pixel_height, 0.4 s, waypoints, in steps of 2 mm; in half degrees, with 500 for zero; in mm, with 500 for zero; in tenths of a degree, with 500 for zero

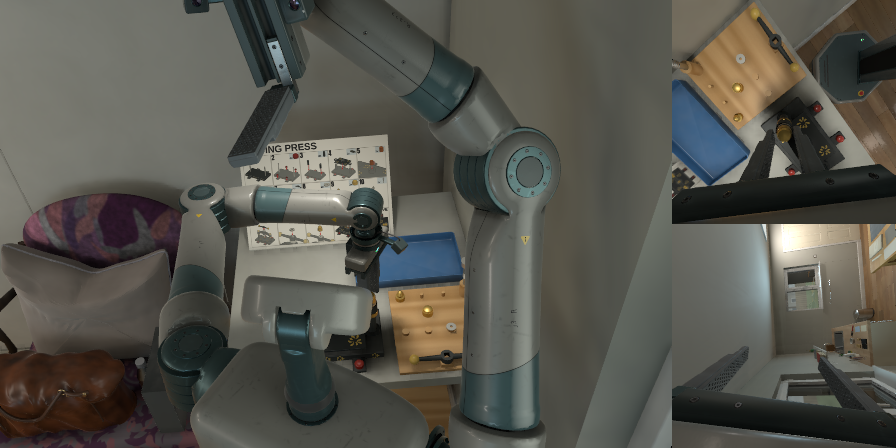R -107 216 422, -15 -9 -98, 22 97 -12, 128. L -4 1107 1007, 0 100 0, -46 0 -89, 35. Base. Camera 2119, -5 66 75, 100 7 0

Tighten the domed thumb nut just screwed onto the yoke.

R211070952 L368293506500570500465 B500500500
